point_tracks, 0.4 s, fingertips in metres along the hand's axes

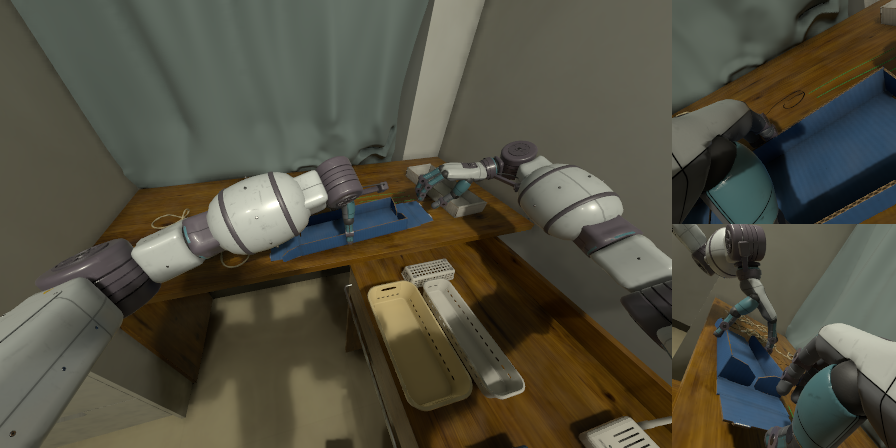R 303 -80 728, -50 63 60, -86 -44 -25, 40, tips 21 28 153, 29 88 154, 6 88 154. L 25 0 702, 11 74 66, 23 63 -74, 119, tips 21 8 152, 30 -131 151, 7 -131 154. Base. Head -9 40. Camera 611, 0 -77 -64
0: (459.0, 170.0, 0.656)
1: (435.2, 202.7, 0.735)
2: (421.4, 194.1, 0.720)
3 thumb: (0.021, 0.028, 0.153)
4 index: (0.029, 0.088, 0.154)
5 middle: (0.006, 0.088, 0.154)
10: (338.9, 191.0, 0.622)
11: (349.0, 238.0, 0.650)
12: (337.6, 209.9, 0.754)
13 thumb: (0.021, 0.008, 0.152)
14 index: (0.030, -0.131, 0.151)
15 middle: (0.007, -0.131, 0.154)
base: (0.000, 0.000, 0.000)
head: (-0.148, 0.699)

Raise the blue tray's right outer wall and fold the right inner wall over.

0: (449.9, 181.6, 0.676)
1: (427.7, 212.3, 0.754)
2: (413.9, 204.0, 0.739)
5 middle: (0.006, 0.089, 0.154)
10: (338.8, 191.0, 0.622)
11: (348.4, 236.3, 0.655)
12: (338.3, 211.4, 0.748)
13 thumb: (0.020, -0.021, 0.154)
14 index: (0.029, -0.104, 0.156)
15 middle: (0.007, -0.112, 0.156)
